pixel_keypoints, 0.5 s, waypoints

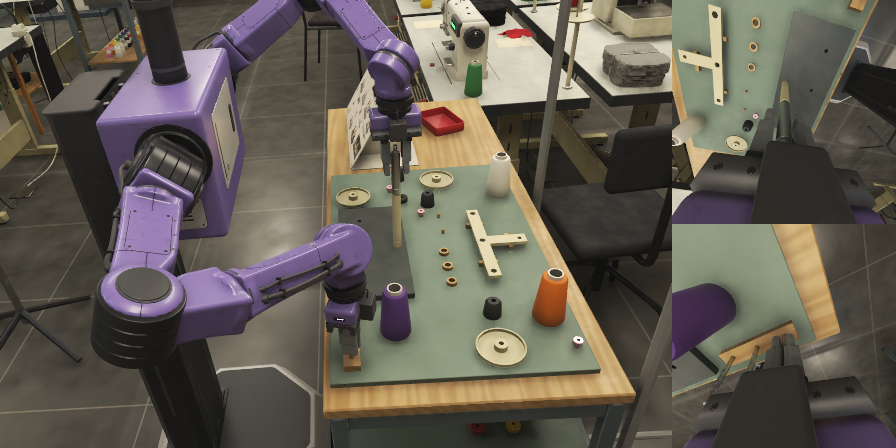R 26 209 980, 8 82 57, -25 57 -78, 7. L 121 -115 1138, 8 82 57, -99 10 0, 28. Base. Camera 1589, -8 -82 -57

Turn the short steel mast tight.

R509601500516671497513684503 L557331500554412504563414495 B500500500
